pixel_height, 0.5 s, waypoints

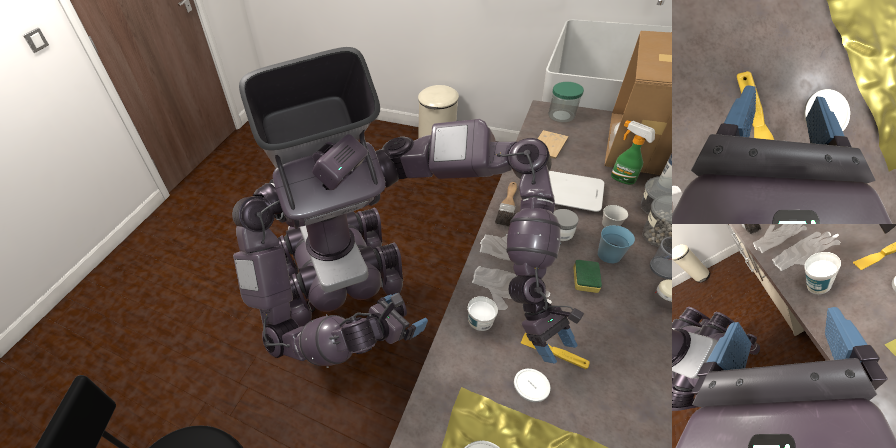R 58 1057 687, 73 38 57, 61 1 -79, 94. L 429 1130 593, 39 68 -63, -85 0 -53, 64. Camera 1205, -9 71 70, 99 12 0

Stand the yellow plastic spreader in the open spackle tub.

R406312148500500500500 L578345067506451505500
